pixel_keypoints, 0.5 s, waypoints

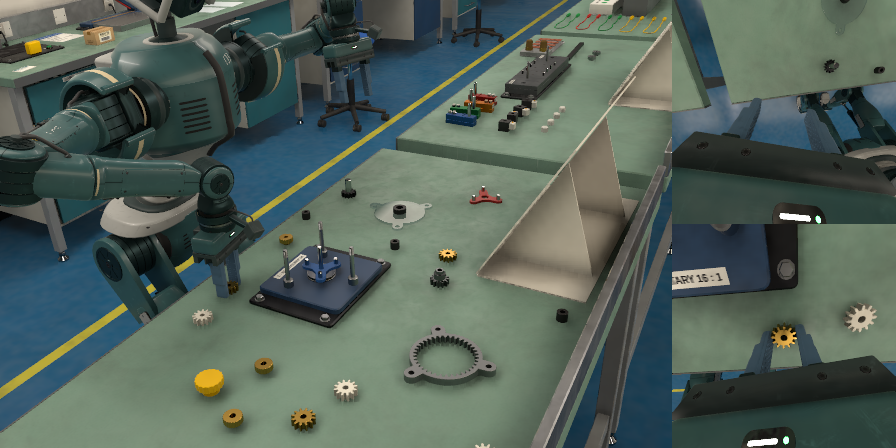R -193 109 1233, 7 89 46, -38 45 -81, 32. L 47 -302 1599, 19 93 31, -78 33 -53, 61. Base. Camera 669, -6 -88 -46

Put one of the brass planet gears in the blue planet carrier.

R380472486397552484383572488 L510228500505312500532299500 B500500500
